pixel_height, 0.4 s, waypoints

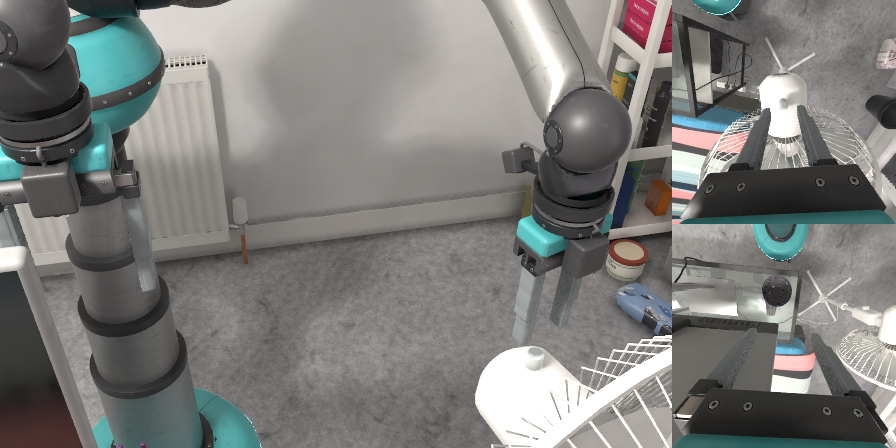R -209 412 451, 0 100 0, 98 0 19, 80. L 205 546 529, 0 100 0, 88 0 48, 38. Camera 843, -1 62 79, 100 1 0

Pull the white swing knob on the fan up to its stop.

R090281431 L535351257499500500500
